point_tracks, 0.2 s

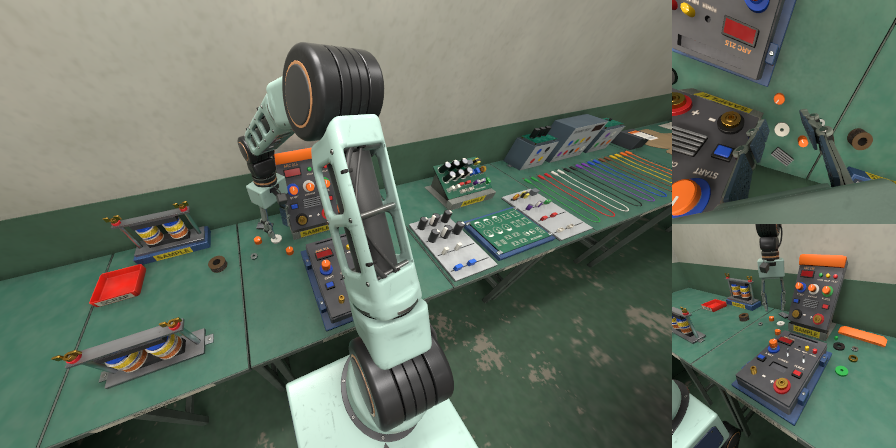R -193 8 749, 1 70 71, -56 59 -58, 57. Base. Camera 681, 0 -69 -72
0: (269.5, 197.3, 0.664)
1: (285.1, 218.8, 0.771)
2: (268.9, 232.5, 0.727)
base: (0.000, 0.000, 0.000)

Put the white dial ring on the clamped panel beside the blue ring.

0: (263.6, 201.8, 0.700)
1: (278.3, 221.4, 0.809)
2: (264.0, 235.3, 0.762)
